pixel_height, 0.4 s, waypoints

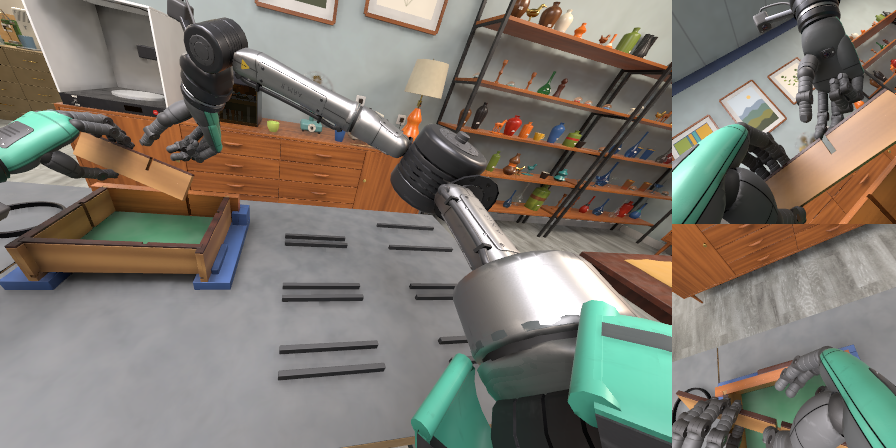R -292 155 431, -77 61 -20, 21 53 82, 40, tips 15 20 124, 23 74 125, 6 75 125, -10 40 66, -21 39 60. L -369 186 417, 19 53 83, -27 84 -48, 44, tips 14 -16 124, 20 -75 125, 4 -75 125, -12 -74 122, -28 -71 110. Base. Head -42 21. Camera 365, 9 52 85, 99 -17 0

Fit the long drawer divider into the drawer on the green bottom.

R147150199499496496491t500505500i500495500m500495500r499500500l501500500 L116156180500500500485t501466490i500519496m500511497r500505499l500500500 B500500500
